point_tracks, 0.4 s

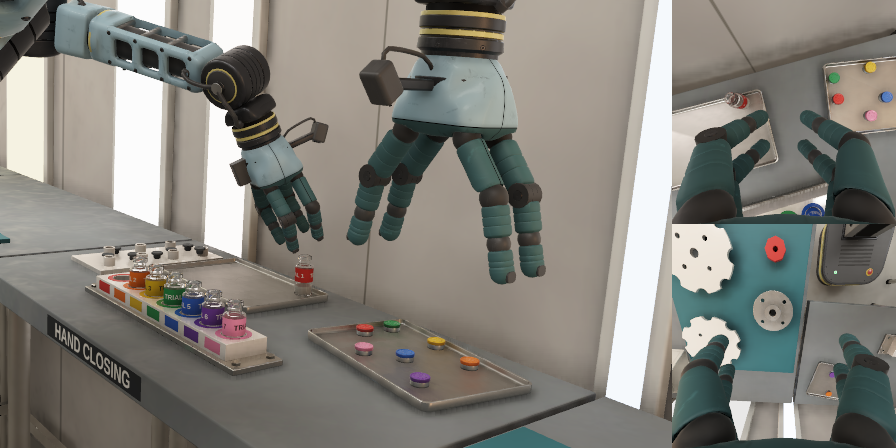R 77 13 610, -7 98 18, -70 -18 69, 112, tips 19 -66 131, 19 66 131, -19 66 131, -19 -66 131. L -52 11 1116, 33 88 34, 40 19 -90, 32, tips 19 24 131, 19 -24 131, -19 -24 131, -19 24 131. Base. Camera 332, 7 -98 -18
0: (456.4, 74.6, 0.588)
1: (517.3, 260.0, 0.564)
2: (374.1, 224.9, 0.655)
3: (0.019, -0.066, 0.131)
4: (0.019, 0.066, 0.131)
5: (-0.019, 0.066, 0.131)
6: (-0.019, -0.066, 0.131)
10: (263.8, 149.7, 1.075)
11: (303.3, 235.5, 1.092)
12: (289.3, 227.8, 1.139)
13: (0.019, 0.024, 0.131)
14: (0.019, -0.024, 0.131)
15: (-0.019, -0.024, 0.131)
16: (-0.019, 0.024, 0.131)
base: (0.000, 0.000, 0.000)

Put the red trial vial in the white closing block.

0: (456.3, 74.6, 0.588)
1: (517.4, 260.0, 0.564)
2: (374.1, 225.0, 0.655)
10: (287.6, 154.6, 1.162)
11: (323.6, 232.2, 1.192)
12: (303.2, 225.1, 1.233)
13: (0.019, 0.025, 0.131)
